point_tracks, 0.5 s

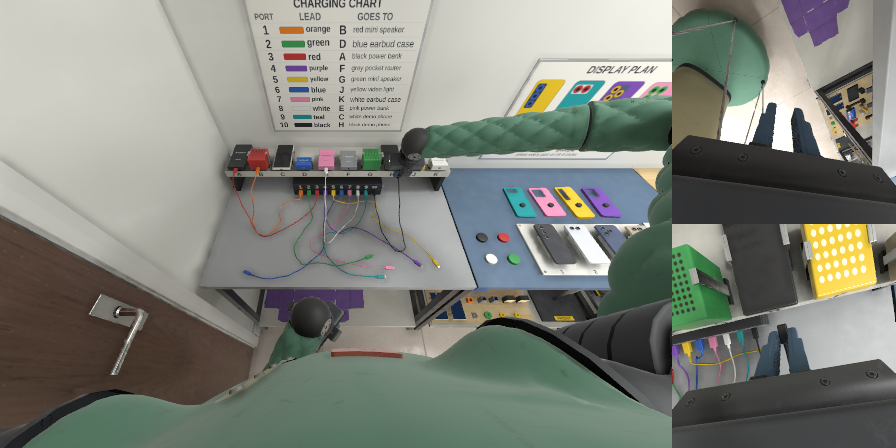R 232 -186 876, 1 20 98, 100 0 -1, 12. L -9 309 690, 22 50 84, 64 -73 26, 21. Base. Head -9 54. Camera 1553, 0 -58 -82
0: (406.8, 157.8, 0.759)
1: (393.2, 173.0, 0.876)
2: (401.7, 173.0, 0.876)
10: (320.8, 322.2, 0.590)
11: (336.4, 322.3, 0.696)
12: (327.5, 334.1, 0.685)
base: (0.000, 0.000, 0.000)
head: (-0.164, 0.948)

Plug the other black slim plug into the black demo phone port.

0: (402.9, 154.8, 0.768)
1: (391.4, 170.5, 0.885)
2: (396.8, 170.5, 0.885)
10: (321.0, 322.4, 0.589)
11: (336.5, 322.4, 0.695)
12: (327.6, 334.2, 0.685)
